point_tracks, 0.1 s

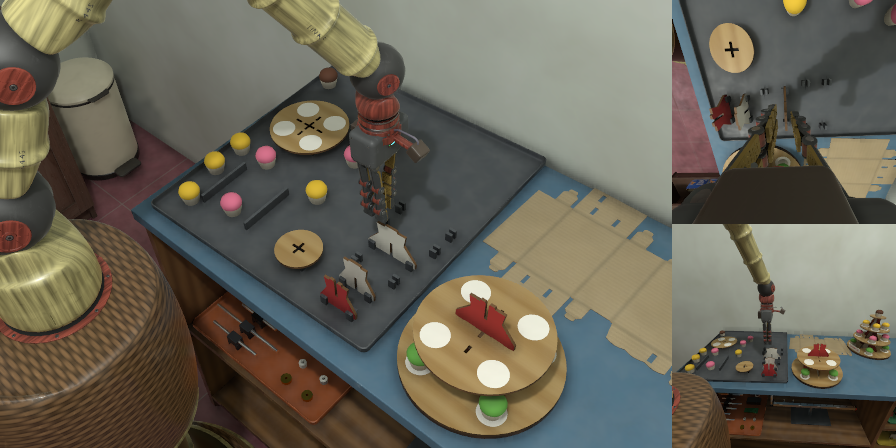R 79 -36 1326, 7 68 73, 66 -58 48, 22. Base. Camera 1899, -7 -67 -74
0: (378.9, 150.1, 1.238)
1: (373.0, 209.1, 1.316)
2: (388.4, 195.2, 1.336)
base: (0.000, 0.000, 0.000)

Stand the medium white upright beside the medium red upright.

0: (375.6, 153.8, 1.256)
1: (369.8, 211.5, 1.335)
2: (385.0, 197.6, 1.354)
